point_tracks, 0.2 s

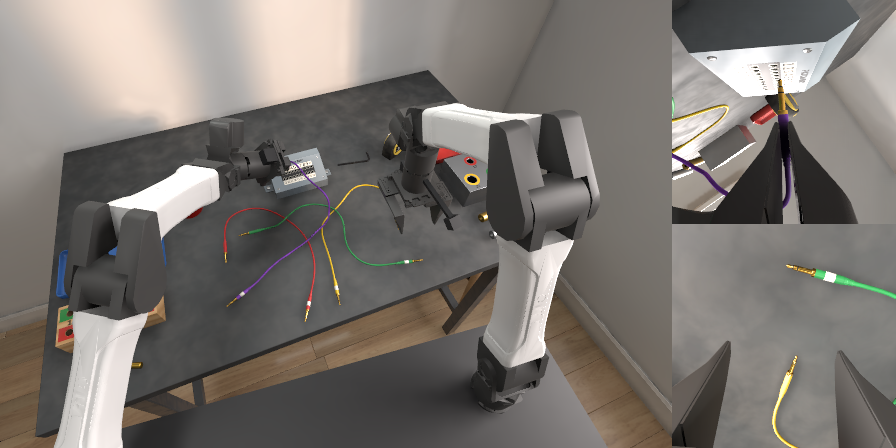R 179 1 752, 5 55 83, -96 27 -12, 75. L -126 -137 840, 68 -22 70, -35 -94 5, 6. Camera 696, 0 -58 -82
0: (426.2, 188.4, 0.653)
1: (437.1, 217.7, 0.758)
2: (396.6, 229.4, 0.747)
10: (240.3, 172.3, 0.756)
11: (281.5, 161.7, 0.841)
12: (285.2, 171.7, 0.840)

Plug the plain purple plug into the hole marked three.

10: (241.7, 173.6, 0.764)
11: (283.1, 164.3, 0.848)
12: (285.9, 171.9, 0.847)
